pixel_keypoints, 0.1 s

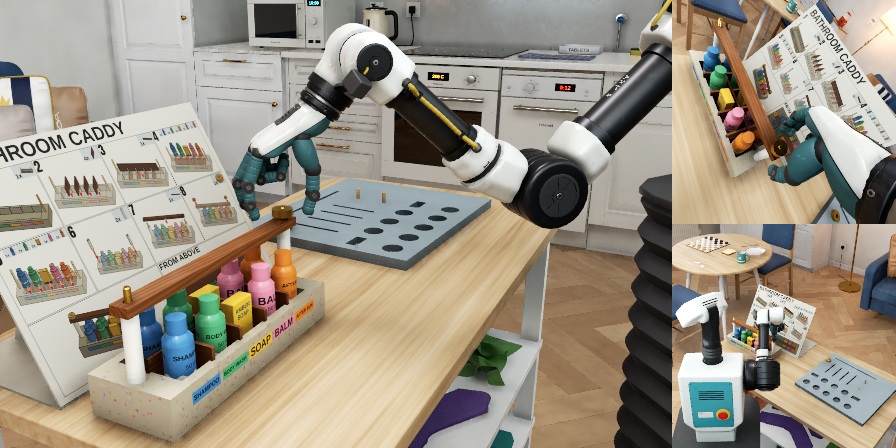R -72 -23 925, 1 95 31, -98 7 -16, 57, tips 15 13 124, 24 85 126, 6 84 126, -10 40 66, -21 40 60. Base. Camera 429, -1 -95 -32

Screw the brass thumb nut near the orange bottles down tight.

R442339498468469502423476497t500504500i500489500m500488500r500500500l500500500
